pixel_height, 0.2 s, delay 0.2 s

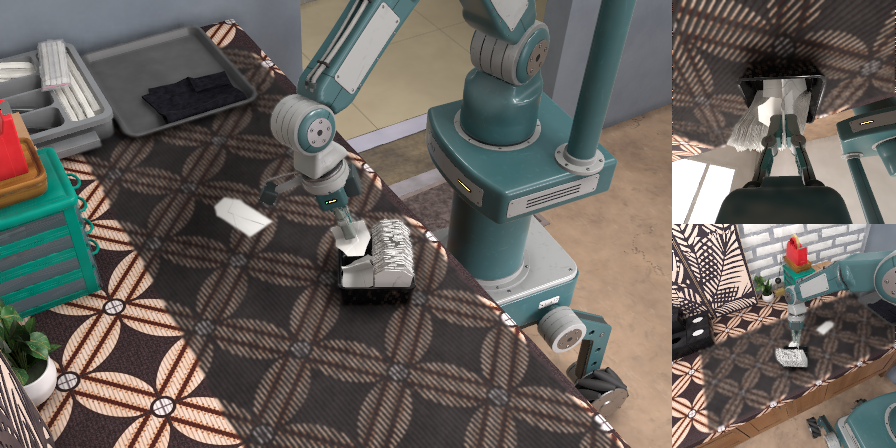R 15 846 901, 31 95 -2, 0 2 100, 3. Base. Camera 955, 0 68 73, 100 0 0

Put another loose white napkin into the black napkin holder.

R353244076500500500503 B500500500
